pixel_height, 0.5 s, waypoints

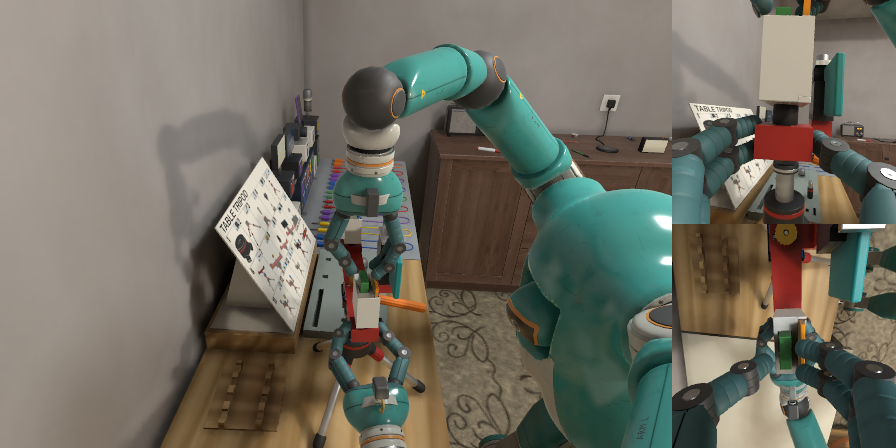R 44 351 535, -1 100 1, 100 0 8, 18, tips 0 -18 145, 12 17 147, -12 17 147. L 50 471 532, -11 -34 93, 99 0 12, 35, tips 0 27 145, 12 -26 146, -12 -25 146. Base. Camera 747, 1 47 88, 100 -1 0

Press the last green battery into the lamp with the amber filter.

R363272382500500500501t500500500i500500500m500500500 L362329277500500499486t500465484i500528489m500529487 B500500500
